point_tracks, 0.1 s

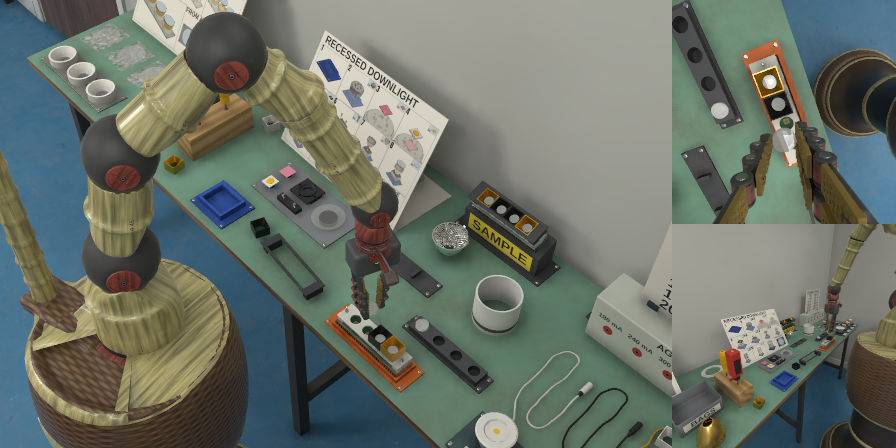R 69 152 1683, 1 67 74, -92 30 -26, 26. Base. Camera 2287, -1 -67 -74
0: (371.6, 261.6, 1.594)
1: (381.0, 297.2, 1.689)
2: (359.6, 304.8, 1.677)
base: (0.000, 0.000, 0.000)

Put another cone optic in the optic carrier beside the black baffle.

0: (369.4, 264.5, 1.601)
1: (377.8, 300.0, 1.695)
2: (357.7, 307.0, 1.684)
